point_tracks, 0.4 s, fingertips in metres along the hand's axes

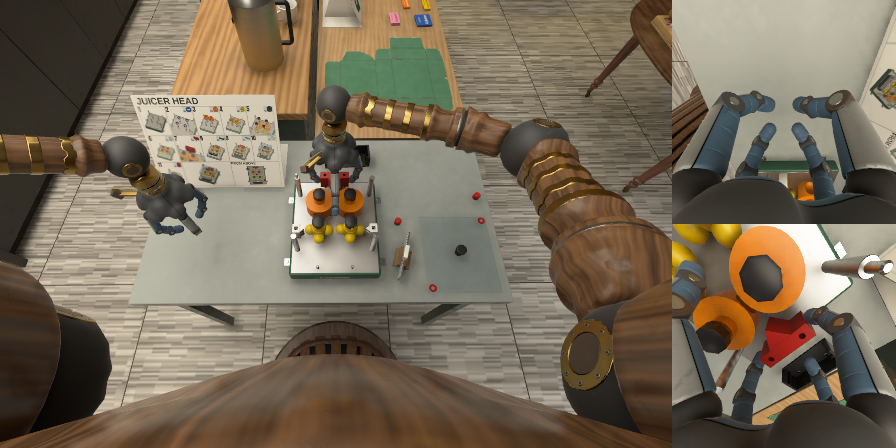R -5 -146 937, 0 44 90, -3 -90 44, 169, tips 0 -127 169, 52 1 187, 0 62 179, -53 -1 187. L -417 -9 851, 0 44 90, -70 -64 31, 42, tips 0 31 178, 31 0 179, 0 -31 179, -31 0 179. Base. Head 0 64. Camera 891, 0 -44 -90
0: (333.3, 150.6, 0.830)
1: (334.3, 202.2, 0.895)
2: (332.8, 152.1, 0.979)
3 thumb: (0.000, -0.127, 0.169)
4 index: (0.052, 0.001, 0.187)
5 middle: (0.000, 0.062, 0.179)
6 ring: (-0.053, -0.001, 0.187)
10: (166.2, 198.1, 0.743)
11: (181.6, 212.8, 0.860)
12: (193.7, 226.8, 0.841)
13 thumb: (0.000, 0.031, 0.178)
14 index: (0.031, 0.000, 0.179)
15 middle: (0.000, -0.031, 0.179)
16 ring: (-0.031, 0.000, 0.179)
base: (0.000, 0.000, 0.000)
head: (0.001, 1.116)

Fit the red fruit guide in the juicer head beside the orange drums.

0: (333.4, 153.1, 0.839)
1: (334.4, 204.0, 0.904)
2: (332.9, 154.0, 0.988)
3 thumb: (0.000, -0.127, 0.168)
4 index: (0.043, 0.001, 0.185)
6 ring: (-0.045, -0.001, 0.185)
10: (166.2, 198.1, 0.742)
11: (181.6, 212.8, 0.860)
12: (193.7, 226.9, 0.841)
13 thumb: (0.000, 0.030, 0.178)
14 index: (0.030, 0.000, 0.179)
